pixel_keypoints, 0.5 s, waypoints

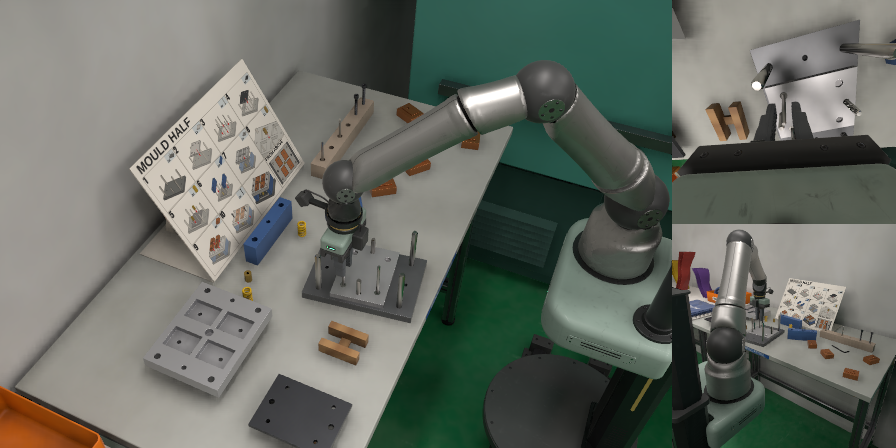R 15 82 1374, 0 70 71, 42 -65 63, 20. Base. Camera 1991, 0 -70 -72

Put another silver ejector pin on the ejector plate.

R506457477 B500500500
